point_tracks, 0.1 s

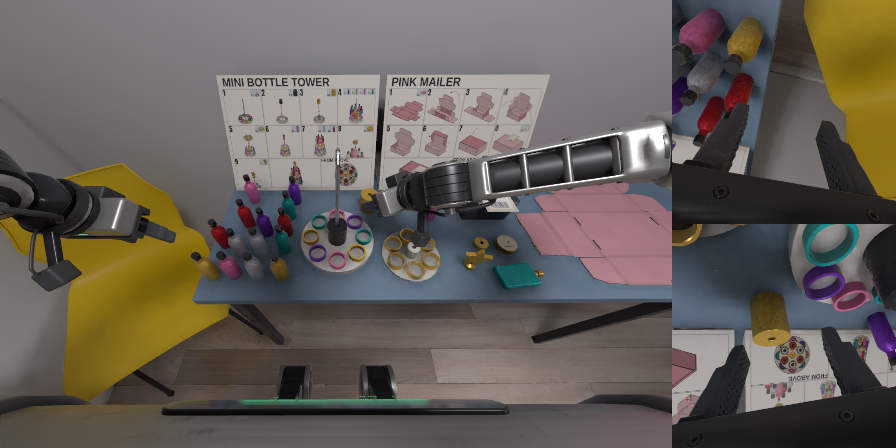R 104 -54 531, -29 1 96, -89 36 -28, 64. L -341 22 409, 0 30 95, -100 0 0, 60. Base. Head 0 53. Camera 490, 0 -61 -80
0: (409.7, 193.2, 0.416)
1: (393.3, 194.6, 0.542)
2: (363.6, 206.2, 0.519)
10: (75.7, 212.5, 0.295)
11: (126.1, 235.3, 0.409)
12: (170.0, 235.3, 0.409)
base: (0.000, 0.000, 0.000)
head: (-0.002, 0.919)

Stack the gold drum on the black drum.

0: (409.0, 184.3, 0.438)
1: (393.4, 187.4, 0.565)
2: (365.0, 198.4, 0.542)
10: (75.5, 212.4, 0.295)
11: (126.0, 235.2, 0.409)
12: (169.9, 235.1, 0.409)
